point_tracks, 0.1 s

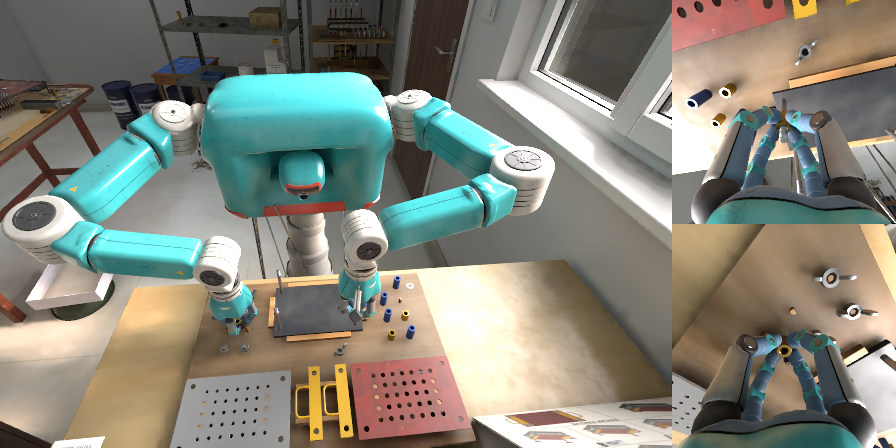R -221 218 703, -6 71 70, 99 -4 13, 13, tips 0 -13 124, 13 0 124, 0 14 124, -14 0 124. L 45 179 671, -1 74 67, -80 40 -45, 10, tips 0 12 123, 13 0 123, 0 -12 123, -11 0 123. Base. Camera 671, 1 -74 -67
0: (226.6, 290.5, 0.619)
1: (228.6, 320.9, 0.701)
2: (243.9, 319.7, 0.706)
3: (0.000, -0.013, 0.124)
4: (0.013, 0.000, 0.124)
5: (0.000, 0.014, 0.124)
6: (-0.014, 0.000, 0.124)
10: (359.4, 270.8, 0.591)
11: (350.6, 310.5, 0.664)
12: (361.4, 303.2, 0.678)
13: (0.000, 0.012, 0.123)
14: (0.013, 0.000, 0.123)
15: (0.000, -0.012, 0.123)
16: (-0.011, 0.000, 0.123)
base: (0.000, 0.000, 0.000)

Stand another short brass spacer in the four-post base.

0: (225.9, 288.5, 0.615)
1: (231.1, 319.1, 0.698)
2: (240.3, 318.4, 0.701)
3: (0.000, -0.008, 0.120)
4: (0.007, 0.000, 0.120)
5: (0.000, 0.007, 0.120)
6: (-0.007, 0.000, 0.120)
10: (358.3, 281.3, 0.613)
11: (351.7, 317.4, 0.689)
12: (358.6, 312.6, 0.698)
13: (0.000, -0.001, 0.117)
14: (-0.004, 0.000, 0.113)
15: (0.001, 0.005, 0.113)
16: (0.004, 0.000, 0.114)
base: (0.000, 0.000, 0.001)
